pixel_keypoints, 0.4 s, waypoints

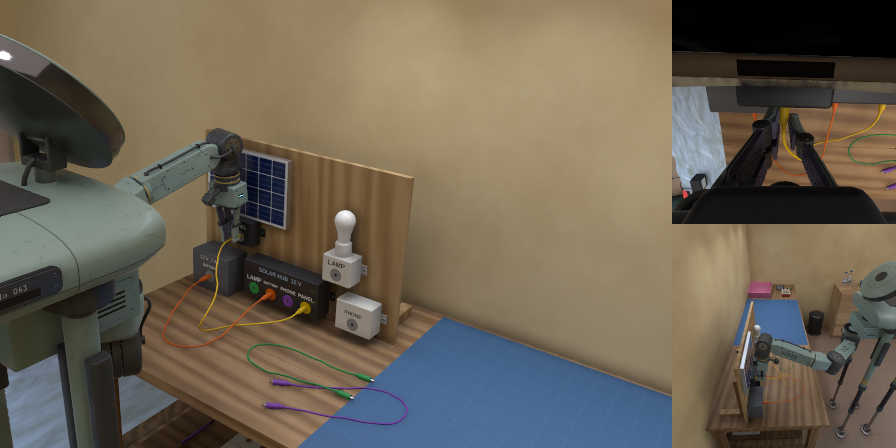R -270 27 1644, 0 90 44, 84 24 -49, 11. Base. Camera 809, 6 -93 -36

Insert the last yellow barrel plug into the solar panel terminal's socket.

R394450504395511503401514506 B500500500
